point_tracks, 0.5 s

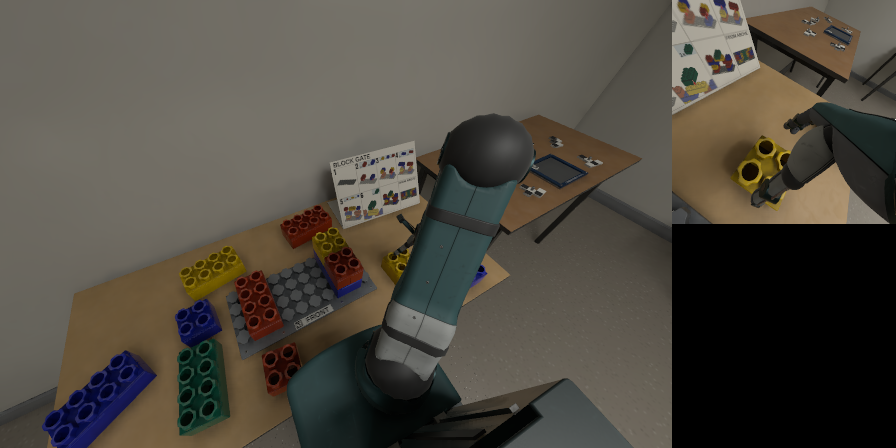R 256 83 865, -35 48 80, 81 -27 52, 96, tips 16 -12 123, 21 104 125, 4 107 125. Base. Camera 856, 0 -66 -75
0: (429.9, 230.9, 0.768)
1: (396.2, 251.8, 0.835)
2: (417.9, 241.4, 0.895)
3: (0.016, -0.012, 0.123)
4: (0.021, 0.104, 0.125)
5: (0.004, 0.107, 0.125)
base: (0.000, 0.000, 0.000)

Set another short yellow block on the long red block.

0: (425.6, 240.0, 0.805)
1: (393.5, 259.3, 0.871)
2: (414.6, 248.9, 0.931)
3: (0.015, -0.013, 0.123)
4: (0.021, 0.105, 0.125)
base: (0.000, 0.000, 0.001)
